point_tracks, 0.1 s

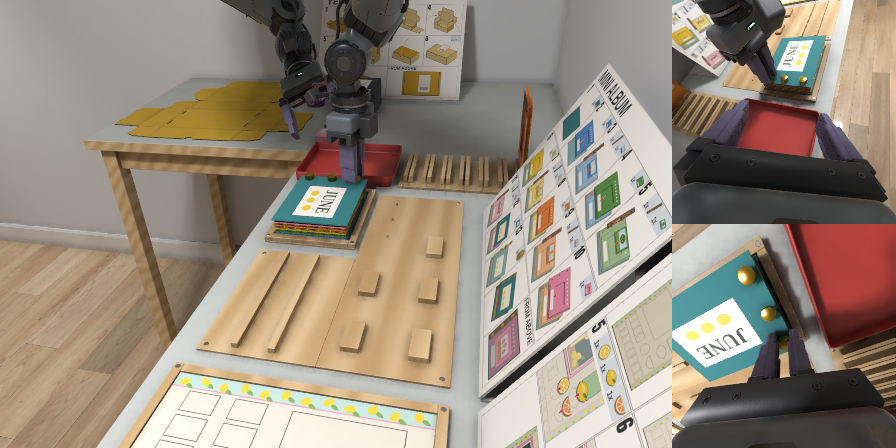R 32 -97 951, 6 86 51, 49 -47 74, 17. L -40 -211 1045, 26 88 -41, -89 38 25, 94. Base. Camera 463, -5 -86 -52
0: (349.5, 108.8, 0.889)
1: (347.5, 175.3, 0.937)
2: (356.6, 167.4, 0.964)
10: (301.9, 75.8, 1.094)
11: (291.2, 132.0, 1.059)
12: (340.3, 108.2, 1.031)
base: (0.000, 0.000, 0.000)

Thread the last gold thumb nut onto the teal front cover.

0: (349.4, 109.2, 0.889)
1: (347.5, 174.8, 0.940)
2: (356.4, 168.7, 0.961)
10: (301.8, 75.8, 1.094)
11: (291.2, 131.9, 1.059)
12: (340.2, 108.2, 1.031)
